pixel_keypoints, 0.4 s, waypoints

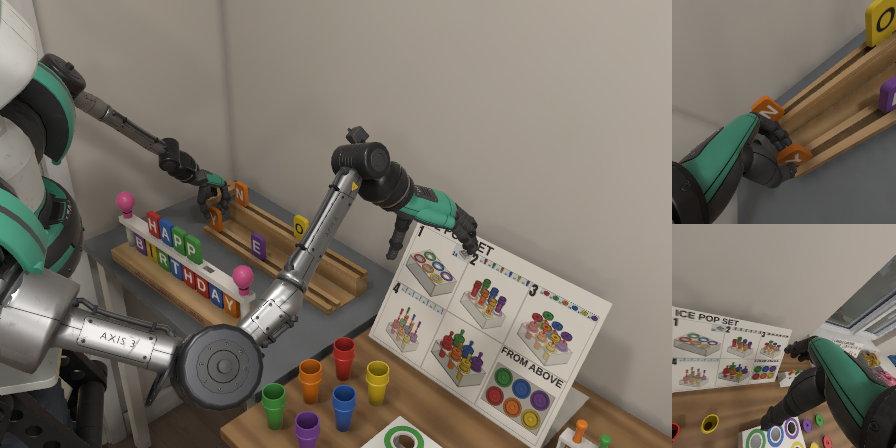R 145 34 1046, 7 76 65, 97 -19 12, 96, tips 15 -12 123, 21 106 124, 4 106 125, -13 107 122, -28 104 102. L -318 -33 1742, -3 84 54, -70 37 -61, 25, tips 15 -27 124, 24 -67 126, 6 -67 125, -10 -40 66, -21 -39 60. Base. Camera 993, 2 -84 -54

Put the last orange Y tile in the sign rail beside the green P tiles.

R592440500 L375420501372484502384477499t500496500i500505500m500504500l500500500 B500500500
